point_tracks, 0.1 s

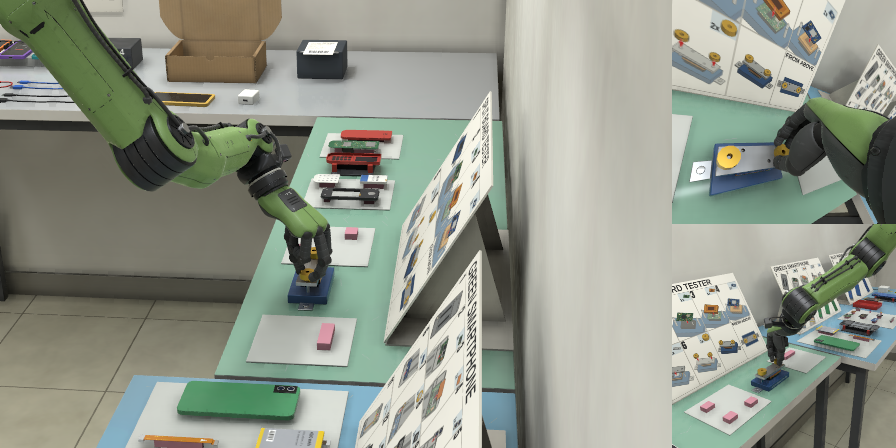R -42 72 1789, 6 92 39, 76 21 -62, 15, tips 14 28 124, 25 56 125, 6 61 125, -10 42 56. Base. Camera 869, -2 -91 -42
0: (303.4, 198.4, 1.742)
1: (300.9, 265.6, 1.799)
2: (317.2, 270.7, 1.778)
3: (0.014, 0.028, 0.124)
4: (0.025, 0.056, 0.125)
5: (0.006, 0.061, 0.125)
6: (-0.010, 0.042, 0.056)
base: (0.000, 0.000, 0.000)

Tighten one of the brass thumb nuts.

0: (302.1, 197.5, 1.744)
1: (303.7, 266.2, 1.795)
2: (311.7, 269.5, 1.781)
3: (0.017, 0.050, 0.117)
4: (0.022, 0.045, 0.121)
5: (0.005, 0.047, 0.119)
6: (-0.010, 0.043, 0.056)
